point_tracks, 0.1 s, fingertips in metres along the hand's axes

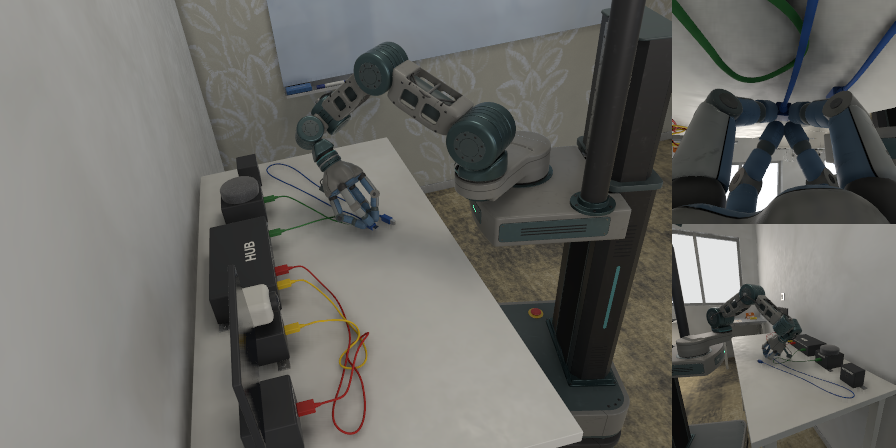R 81 -13 1288, 57 82 -7, 78 -56 -27, 14, tips 0 -20 155, 18 0 155, 0 12 158, -12 0 158. Base. Camera 778, -13 -81 -57
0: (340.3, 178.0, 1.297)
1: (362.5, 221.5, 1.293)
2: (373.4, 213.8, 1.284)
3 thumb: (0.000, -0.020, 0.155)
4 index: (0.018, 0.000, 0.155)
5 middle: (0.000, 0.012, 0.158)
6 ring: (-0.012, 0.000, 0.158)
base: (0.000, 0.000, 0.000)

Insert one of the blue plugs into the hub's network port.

0: (339.5, 173.2, 1.289)
1: (364.1, 215.3, 1.283)
2: (370.6, 210.7, 1.277)
3 thumb: (0.000, 0.013, 0.133)
4 index: (-0.030, 0.000, 0.108)
